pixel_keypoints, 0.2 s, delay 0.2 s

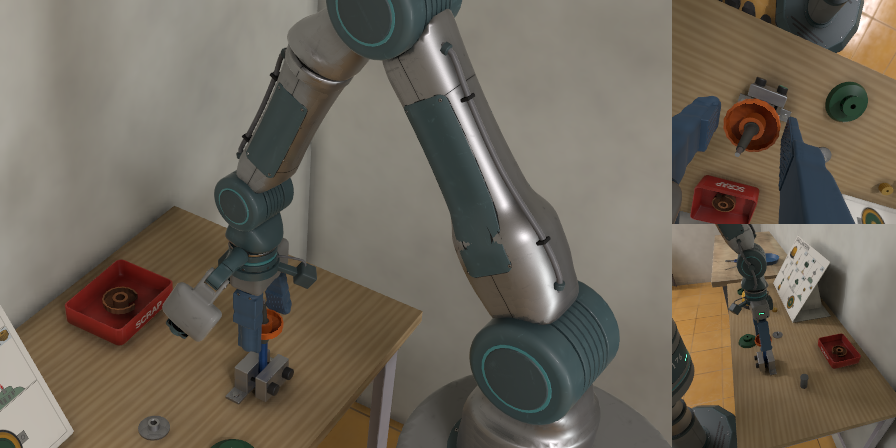R -117 160 1524, -6 80 60, -45 52 -73, 67. Base. Camera 1168, 5 -80 -60

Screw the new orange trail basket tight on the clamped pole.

R438571501423642500451700502 B500500500
